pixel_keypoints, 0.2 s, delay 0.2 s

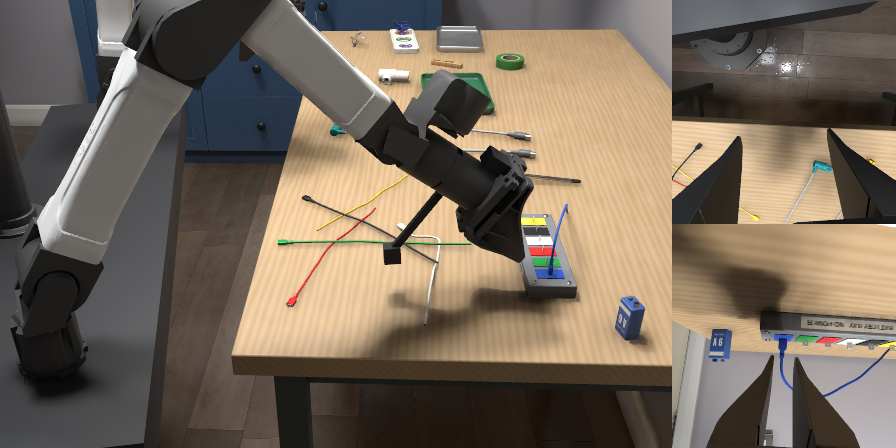R 222 33 936, 84 48 27, 4 -54 84, 18. L -151 -292 1233, -8 86 51, -8 -52 85, 75. Camera 1369, -2 -86 -51

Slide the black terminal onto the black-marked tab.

R564427513621529540619491541 L410132500
